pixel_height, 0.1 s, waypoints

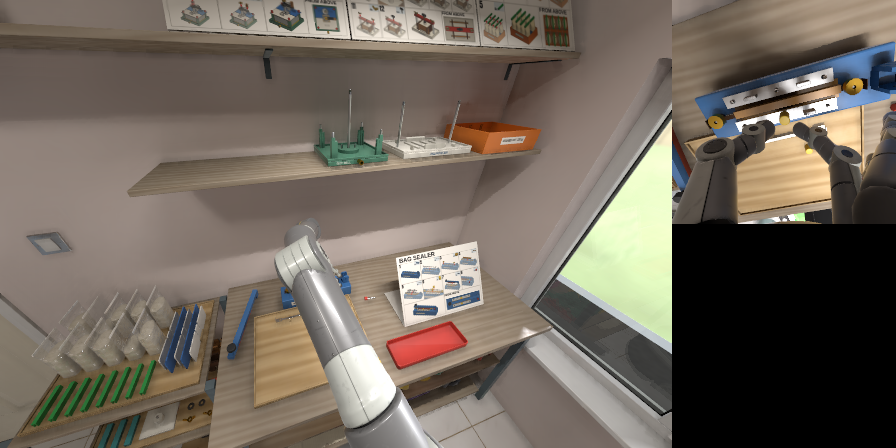R -109 763 725, 0 100 -1, 100 0 -3, 23, tips 0 -24 176, 30 124 157, 0 22 178, -30 124 157. Base. Camera 886, 0 53 85, 100 0 0

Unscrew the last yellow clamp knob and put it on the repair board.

R311281123501499501499t500500500i500499501m500499500r500499501 B500500501
